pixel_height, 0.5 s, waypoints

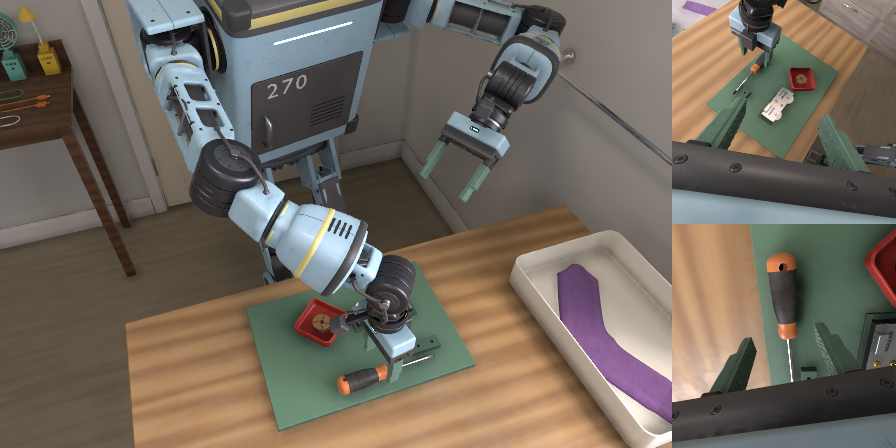R 73 864 495, -3 100 -6, -48 4 88, 66. L 195 646 735, -55 65 -53, -70 -1 71, 80. Base. Camera 942, -1 72 70, 100 1 0

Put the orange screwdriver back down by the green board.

R372339142463421517504 L444182296 B500500500
